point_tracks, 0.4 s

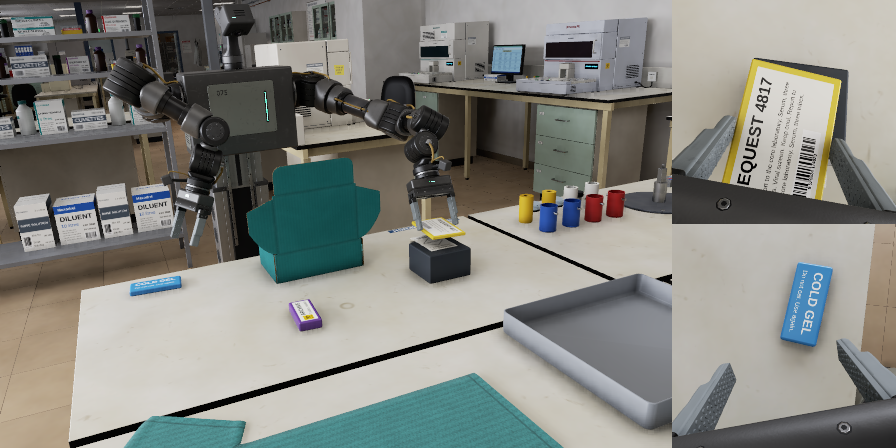R -393 35 1448, -26 97 0, -67 -18 72, 96. L 265 -2 1458, 18 97 -16, -96 14 -22, 89. Base. Camera 587, -6 -95 -31
0: (195.9, 191.9, 1.449)
1: (194.8, 240.9, 1.406)
2: (173.5, 232.1, 1.490)
10: (426.9, 178.2, 1.477)
11: (416.9, 225.1, 1.446)
12: (455.4, 219.2, 1.470)
base: (0.000, 0.000, 0.000)

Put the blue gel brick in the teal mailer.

0: (163.9, 203.6, 1.413)
1: (150.8, 254.3, 1.378)
2: (148.3, 240.4, 1.482)
10: (426.9, 178.2, 1.477)
11: (417.6, 225.0, 1.446)
12: (454.7, 219.3, 1.470)
